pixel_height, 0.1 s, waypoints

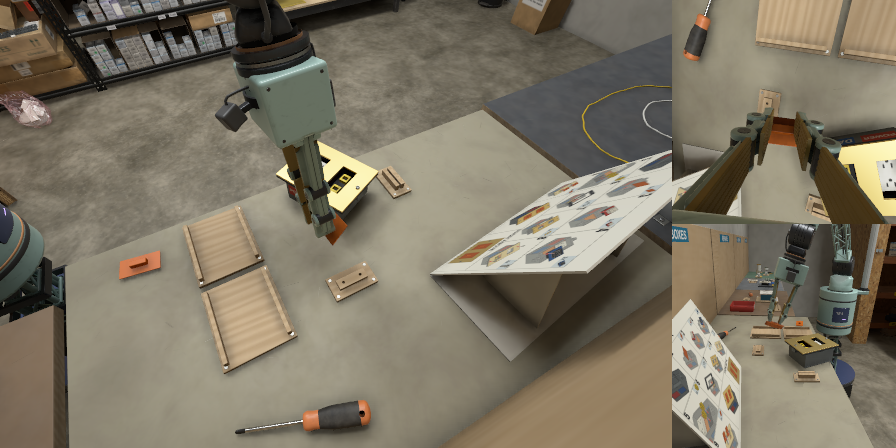R -37 424 315, 15 96 -22, -46 27 85, 31. Base. Camera 570, -1 82 57, 100 1 0

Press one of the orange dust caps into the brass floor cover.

R321193145474444506485 B500500500
